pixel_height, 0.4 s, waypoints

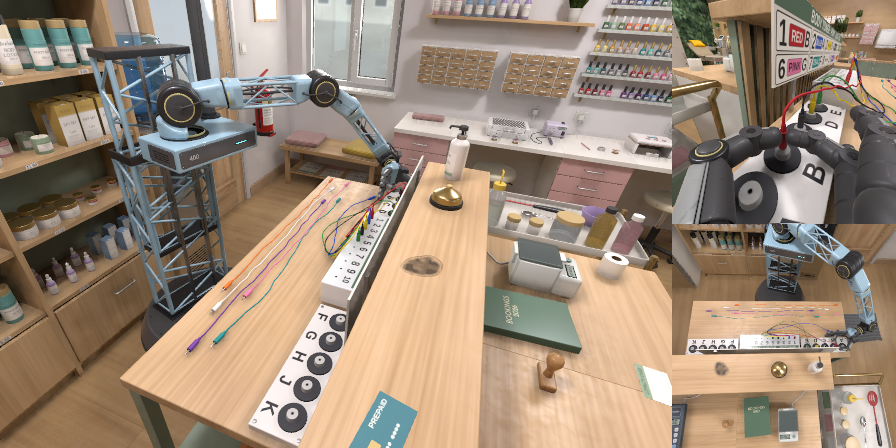R 298 623 1288, 15 13 -98, -99 0 -15, 3, tips 0 -15 159, 30 95 176, 0 12 161, -30 95 177. Camera 682, 2 52 85, 100 -4 0

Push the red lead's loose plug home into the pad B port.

R402191052501500500497t500516489i500500499m500474482r500500499
